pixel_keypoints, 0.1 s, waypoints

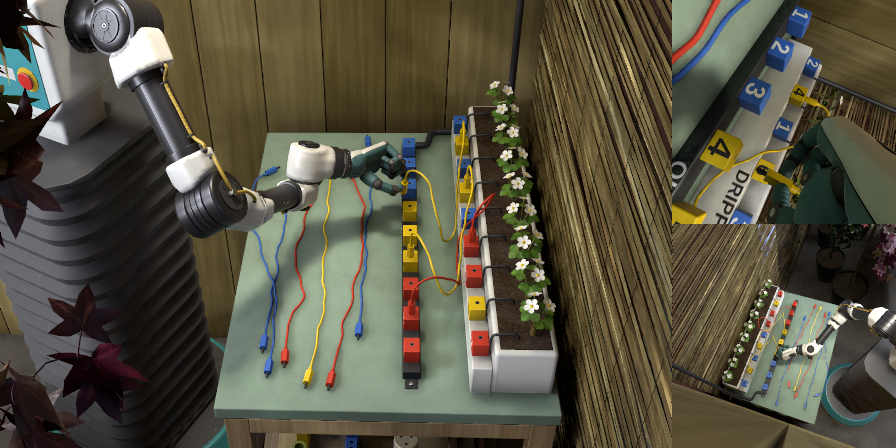R 147 -78 1830, 86 50 -9, 41 -58 71, 1, tips 18 34 107, 18 55 110, 7 45 63, -10 43 56, -22 42 51. Base. Camera 1242, -4 -76 -65

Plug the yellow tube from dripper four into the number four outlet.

R522403499571448502574442499t501518486i506478483m500500501r500500500l500500500 B500500500
